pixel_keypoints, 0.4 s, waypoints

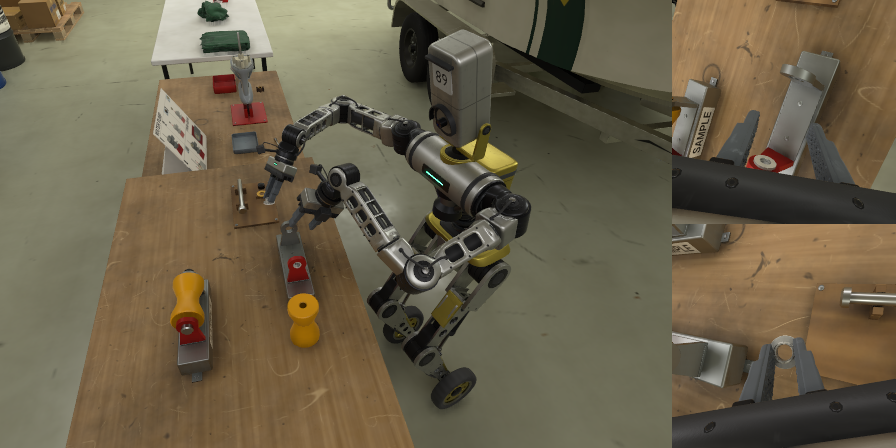R -213 -86 1395, -39 91 14, -58 -36 73, 21. L -91 -1 1189, -53 54 66, 82 14 55, 52. Base. Camera 961, 1 -76 -65

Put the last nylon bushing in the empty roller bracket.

R456392483447445461443445449 L486438520474458532452458532
